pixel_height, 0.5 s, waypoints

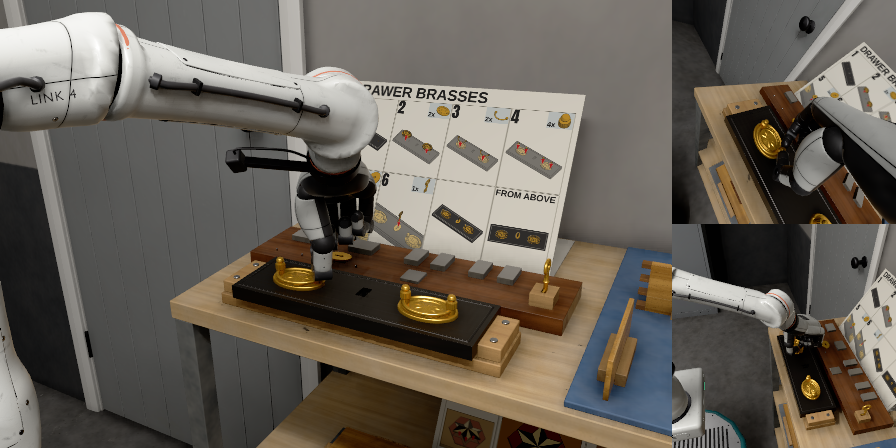R -34 411 853, 0 100 0, -4 0 100, 0, tips 24 52 155, 26 79 157, 9 63 102, -14 58 91, -31 57 82. Base. Camera 471, -1 37 93, 100 3 0

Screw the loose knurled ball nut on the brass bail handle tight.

R320272060500500500502t491498500i508502500m500500500r500500499l500500500
